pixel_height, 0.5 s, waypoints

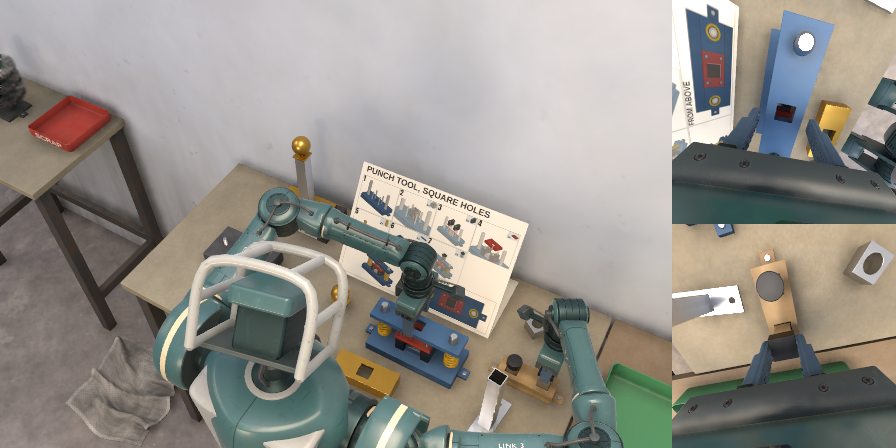R 389 1337 752, -1 100 0, 53 1 85, 34. L 113 1294 863, 2 100 1, -53 2 -85, 65. Base. Camera 1429, -4 75 66, 100 5 0

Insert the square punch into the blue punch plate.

R526338183499500499466 L377297148499500501500 B500500500
